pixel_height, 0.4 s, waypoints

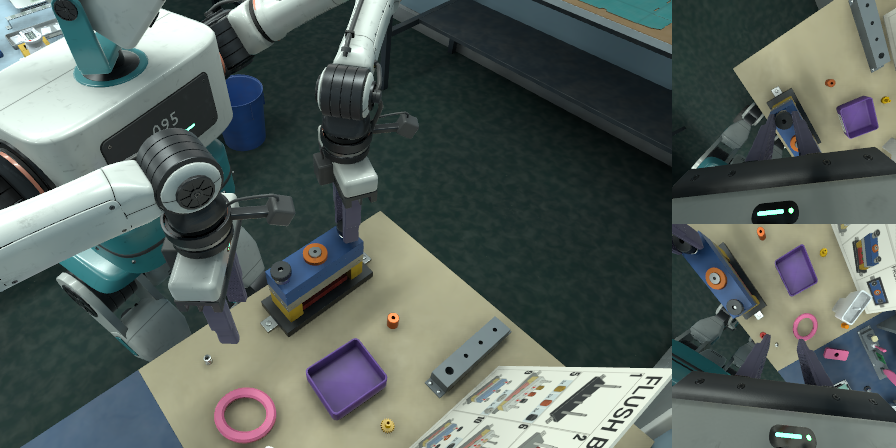R -147 562 318, 0 100 0, -4 0 -100, 50. L 5 614 509, 0 100 0, 30 0 -95, 30. Base. Camera 745, -2 77 64, 100 2 0

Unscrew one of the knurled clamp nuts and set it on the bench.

R232314183500500500500 L345225131500426500515 B500500500
